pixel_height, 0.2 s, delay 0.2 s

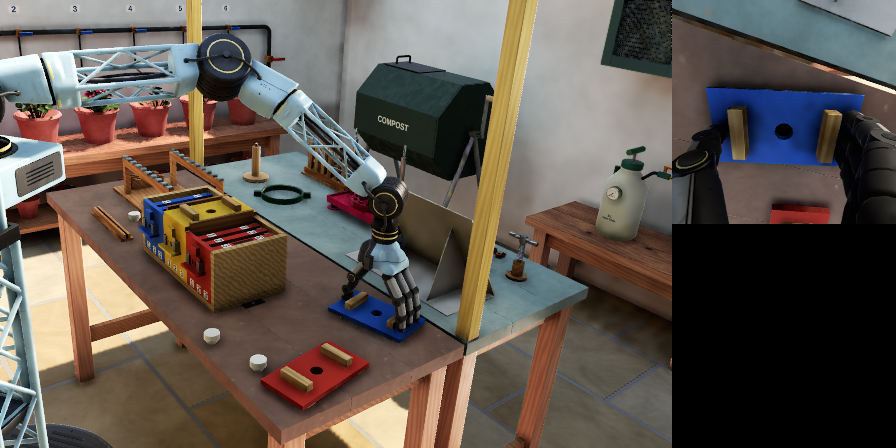R 152 796 1368, 0 100 0, 79 0 -61, 152, tips 0 -90 176, 30 88 178, 0 87 178, -30 87 178. Base. Camera 832, 3 40 92, 100 -7 0

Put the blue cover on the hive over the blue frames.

R376304036500500500486t500507500i500491500m500490500r500492500
